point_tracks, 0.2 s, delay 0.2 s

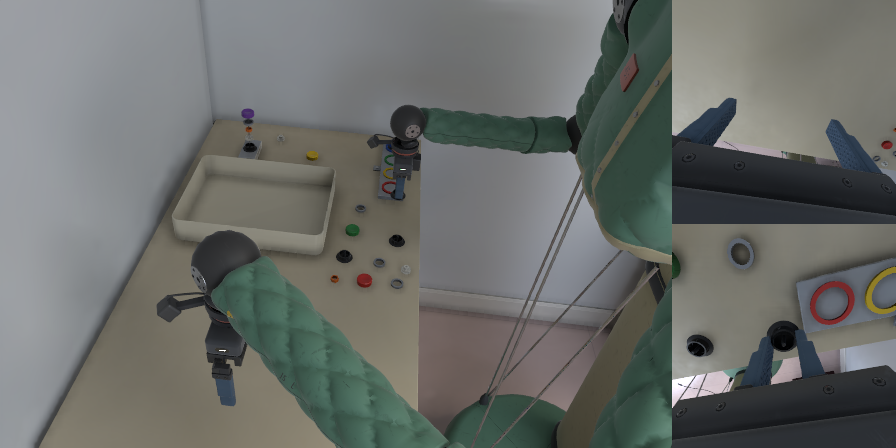R 171 -93 1558, -3 76 65, 12 -64 76, 29. L -146 209 862, -4 75 66, 12 -65 75, 110. Base. Camera 1803, 4 -75 -65
0: (403.1, 151.7, 1.480)
1: (397.9, 194.3, 1.540)
2: (398.5, 183.5, 1.577)
10: (231.3, 309.6, 0.783)
11: (247.4, 328.0, 0.910)
12: (226.1, 400.2, 0.813)
base: (0.000, 0.000, 0.000)

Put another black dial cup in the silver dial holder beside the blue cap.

0: (396.8, 127.4, 1.548)
1: (394.4, 167.8, 1.613)
2: (394.9, 160.8, 1.639)
10: (231.4, 309.0, 0.784)
11: (247.6, 327.5, 0.911)
12: (226.2, 399.6, 0.813)
